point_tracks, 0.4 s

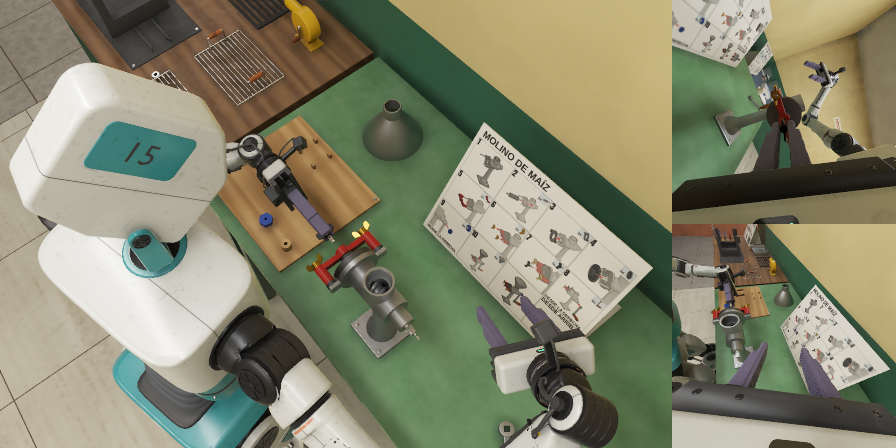R 265 137 973, -10 -35 93, 98 -22 3, 60. L -22 15 1247, 60 68 -43, -22 -38 -90, 14. Base. Camera 2096, -9 -47 -88
0: (534.3, 351.6, 0.861)
1: (478.8, 316.0, 0.971)
2: (528.1, 304.7, 0.974)
10: (290.4, 191.5, 1.299)
11: (322.0, 227.3, 1.232)
12: (326.1, 233.5, 1.263)
base: (0.000, 0.000, 0.000)

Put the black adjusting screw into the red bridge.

0: (534.2, 351.6, 0.861)
1: (478.8, 316.0, 0.971)
2: (528.0, 304.6, 0.974)
10: (294.5, 196.0, 1.292)
11: (327.5, 233.7, 1.232)
12: (329.8, 237.2, 1.250)
